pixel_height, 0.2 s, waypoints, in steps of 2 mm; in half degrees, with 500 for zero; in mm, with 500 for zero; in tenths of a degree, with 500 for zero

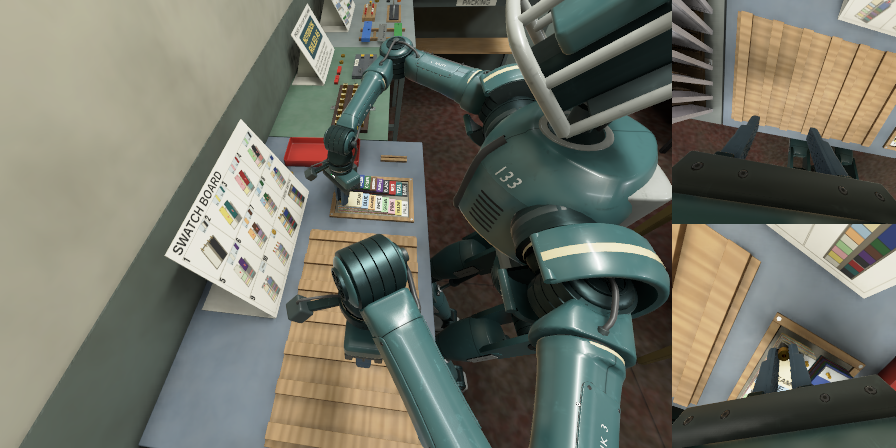R -17 663 606, -1 100 0, -60 -1 80, 15. L 21 483 152, 1 100 0, 13 0 99, 66. Base. Camera 1515, -4 79 61, 100 5 0

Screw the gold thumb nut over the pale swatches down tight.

R341197426500538500495 L365335516 B500500500
